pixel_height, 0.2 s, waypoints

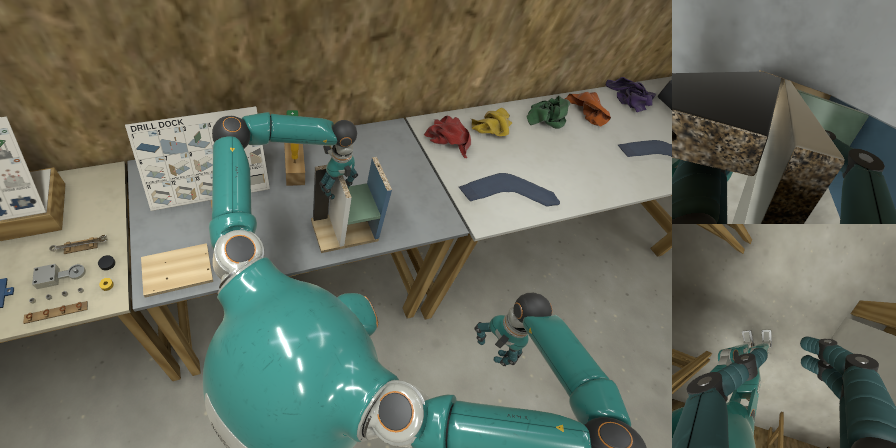R 466 1043 383, -1 100 1, 72 1 -69, 36, tips 0 -27 145, 12 26 147, -12 26 146. L 77 1036 883, 1 100 0, 85 -1 53, 42, tips 0 30 145, 12 -29 146, -12 -29 147. Base. Camera 1235, 5 81 58, 100 -7 0

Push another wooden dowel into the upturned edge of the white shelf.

R491346194500500500501t500500500i500500500m500500500 L336192179499500502499t500500500i500500500m500500500 B500499500
